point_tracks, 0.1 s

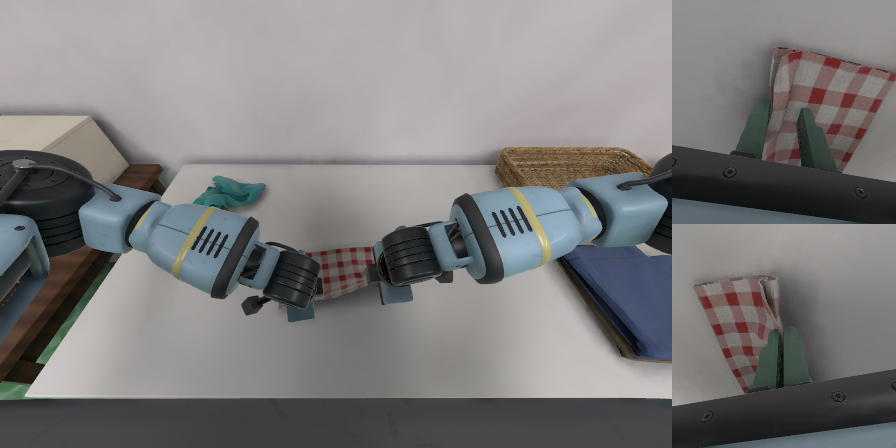R 100 127 533, -3 39 92, 10 92 -38, 3. L -76 165 547, -5 39 92, -16 -91 38, 28. Base. Head 0 50. Camera 544, 0 -64 -77
0: (393.3, 268.4, 0.422)
1: (378.7, 274.6, 0.537)
2: (380.5, 284.8, 0.529)
10: (297.3, 287.1, 0.437)
11: (301.1, 284.1, 0.556)
12: (303.2, 305.5, 0.538)
base: (0.000, 0.000, 0.000)
head: (-0.002, 0.872)

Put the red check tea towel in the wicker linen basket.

0: (393.3, 268.4, 0.422)
1: (378.7, 275.0, 0.537)
2: (380.3, 284.2, 0.529)
10: (296.8, 286.4, 0.435)
11: (300.5, 281.9, 0.556)
12: (303.0, 306.3, 0.535)
